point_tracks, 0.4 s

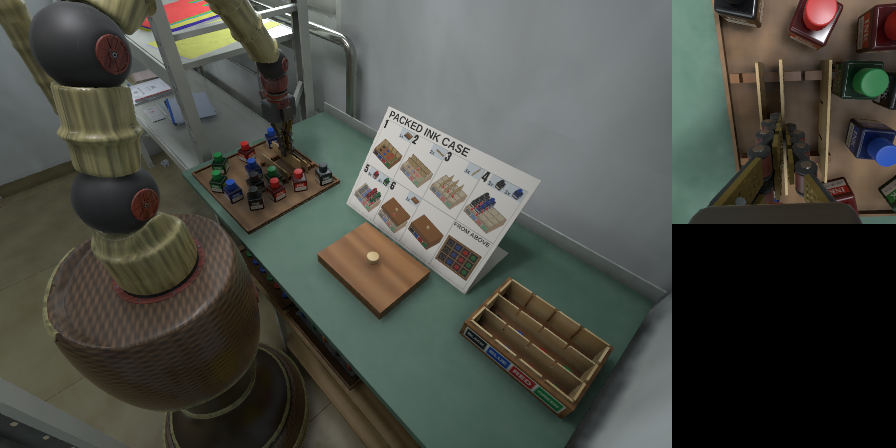R -164 -239 1135, 2 69 72, -75 49 -44, 2. Base. Camera 715, -2 -70 -72
0: (279.4, 115.8, 1.049)
1: (287.2, 148.3, 1.140)
2: (281.7, 150.9, 1.130)
base: (0.000, 0.000, 0.000)

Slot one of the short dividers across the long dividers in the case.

0: (279.2, 94.0, 0.971)
1: (287.0, 130.8, 1.062)
2: (281.8, 133.3, 1.052)
